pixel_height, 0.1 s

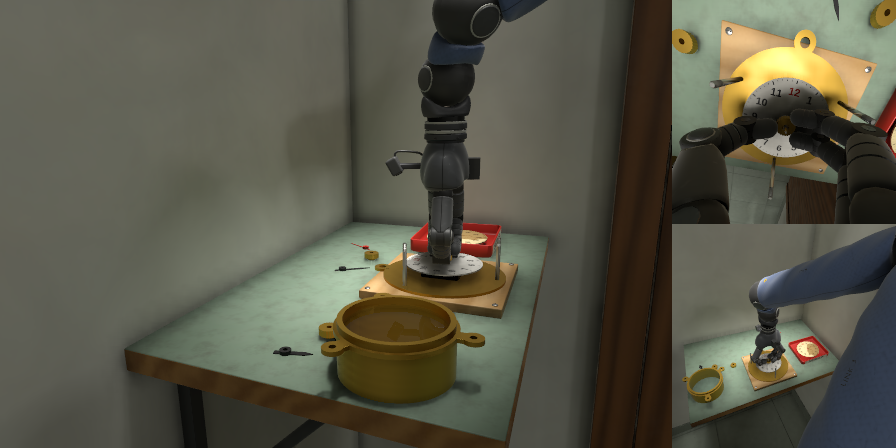R 156 235 733, 0 100 0, 26 0 97, 14, tips 0 -19 159, 15 17 160, -15 18 160. Base. Camera 279, -1 23 97, 100 3 0

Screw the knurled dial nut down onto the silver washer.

R442257044500549500486t500505498i500495497m500494497 B500500500
